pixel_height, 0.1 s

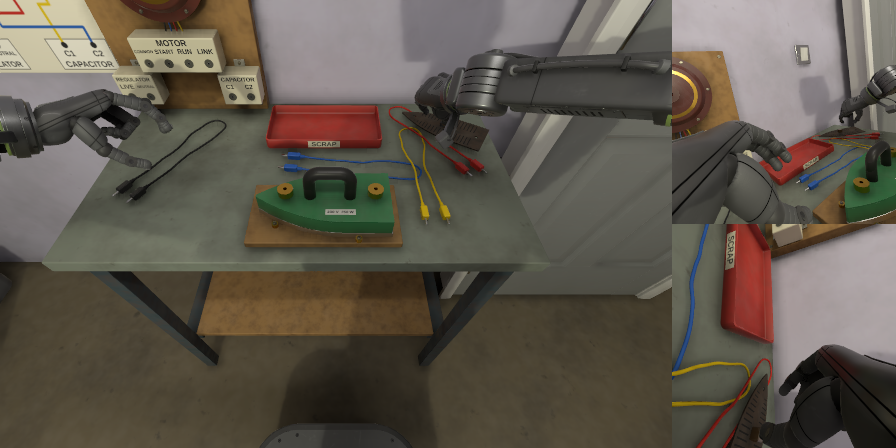R 197 364 554, 36 82 44, -65 -12 75, 19, tips 13 17 104, 13 61 105, 5 36 62, -8 34 55, -18 32 50. L -250 271 348, 66 75 9, -31 38 -87, 45, tips 13 -10 104, 20 -68 105, 5 -68 105, -8 -34 55, -18 -32 50. Base. Head 0 52. Camera 452, 0 79 61, 100 0 0

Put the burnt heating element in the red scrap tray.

R442112065505481486486t500504500i500496500m500501500r500499500l501500500 L151143181500500500501t500500500i500500500m500500500r500500499l501500499 B500500500 E499499
